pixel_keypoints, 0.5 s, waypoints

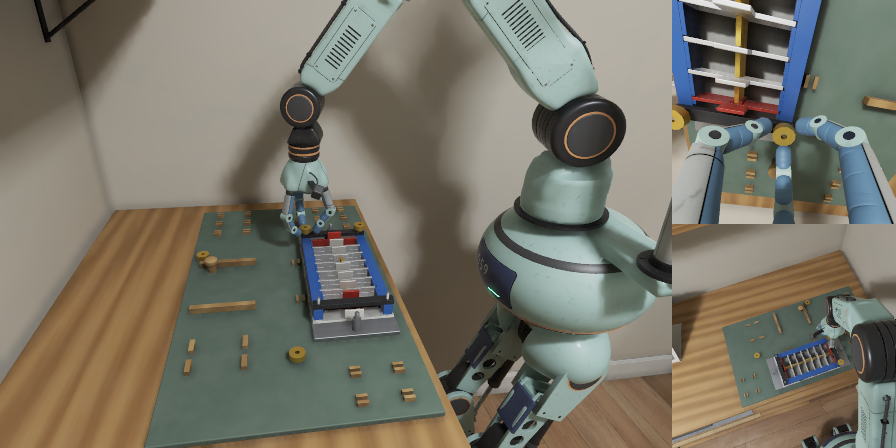R -64 4 907, -2 88 47, -98 -10 16, 30, tips 0 -23 146, 20 11 146, -20 11 146. Base. Camera 1353, 2 -88 -47

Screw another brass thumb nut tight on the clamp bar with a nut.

R468421501477494526460510473t500500500i500500500m501499500 B500500500
